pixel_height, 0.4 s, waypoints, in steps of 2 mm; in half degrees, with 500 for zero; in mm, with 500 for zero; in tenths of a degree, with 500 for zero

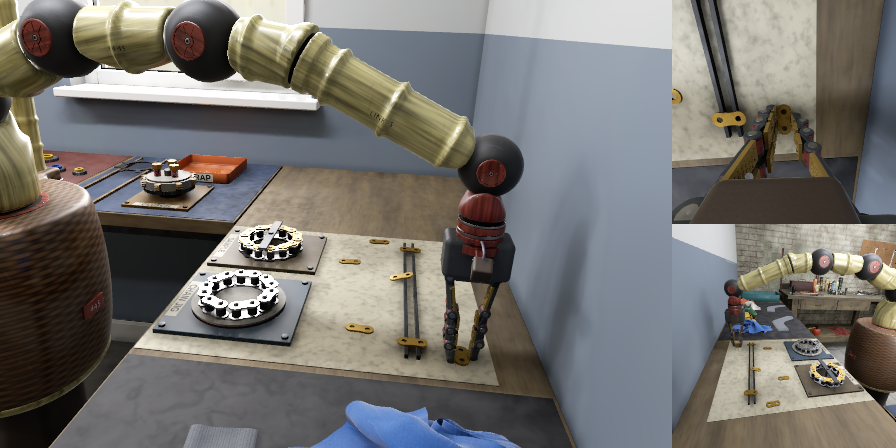R 205 441 636, 0 100 0, 99 0 -15, 20. Base. Camera 1261, 1 37 93, 100 -4 0

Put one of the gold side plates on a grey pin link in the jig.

R439313432500495500480
